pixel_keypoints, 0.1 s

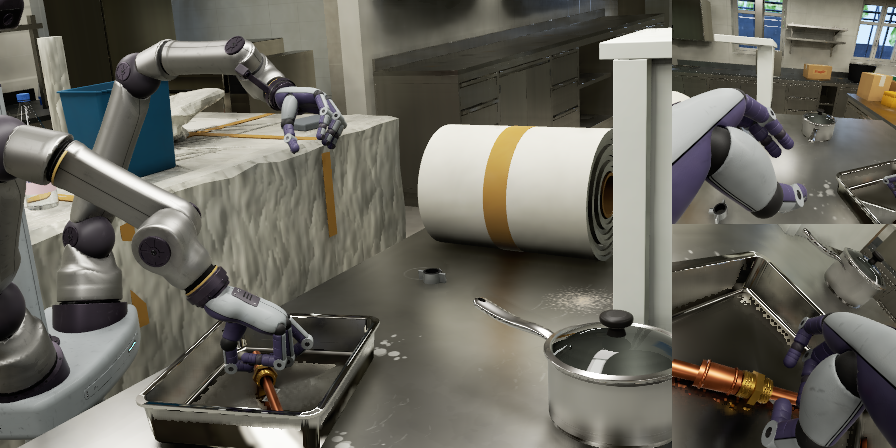R -100 221 1244, 8 96 28, 99 -6 -8, 14, tips 17 26 114, 25 77 114, 6 36 99, -11 31 88. L -49 -153 1562, 5 85 -52, -88 29 38, 42, tips 17 -22 137, 25 -80 138, 5 -81 138, -14 -81 134. Camera 1472, -9 -96 -27

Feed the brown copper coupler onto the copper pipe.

R414565493412682493432681493t500500501i500501500m500500500r500500500 L470299500459381499486366501t500500500i500500500m500499500r500500500
